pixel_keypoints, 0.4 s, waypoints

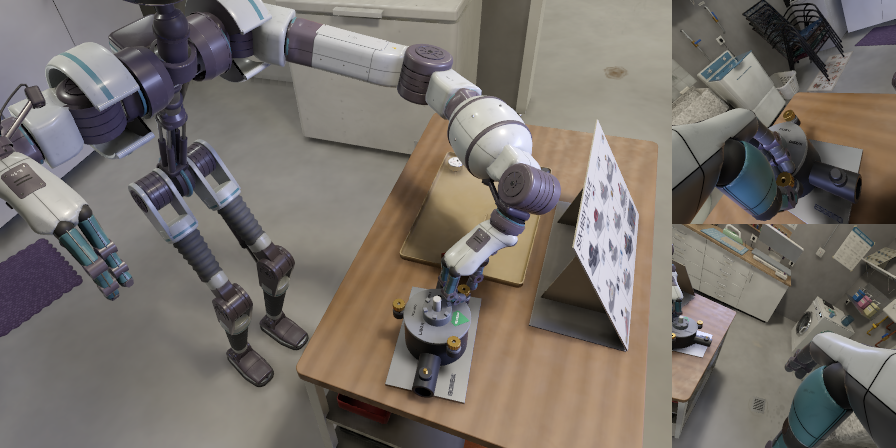R -345 48 733, 12 71 69, 76 38 -52, 119, tips 21 -14 152, 30 130 154, 6 130 155. L 265 132 1079, 11 71 69, 86 -42 30, 18, tips 22 -37 154, 34 -76 155, 9 -75 154. Base. Camera 1795, -12 -71 -69

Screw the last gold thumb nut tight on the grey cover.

R213454500 L630535499629582506623605492t501502500i500497500m500496500 B500500500
